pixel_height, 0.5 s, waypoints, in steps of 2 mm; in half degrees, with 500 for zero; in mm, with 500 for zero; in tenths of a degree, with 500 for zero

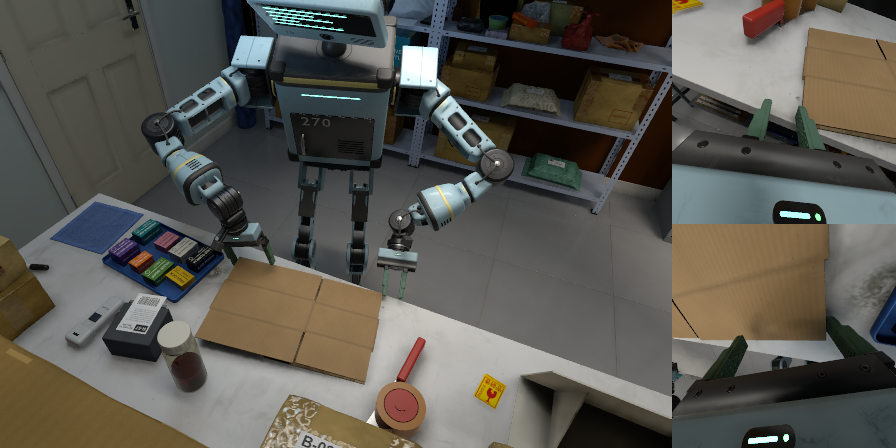R -218 914 852, 25 97 -7, -94 26 21, 110. L 182 952 770, -16 49 -86, -98 2 19, 35. Base. Camera 1729, 2 67 74, 100 -2 0

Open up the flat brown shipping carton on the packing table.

R260244442499499493500 L390292388500501501501 B500500500
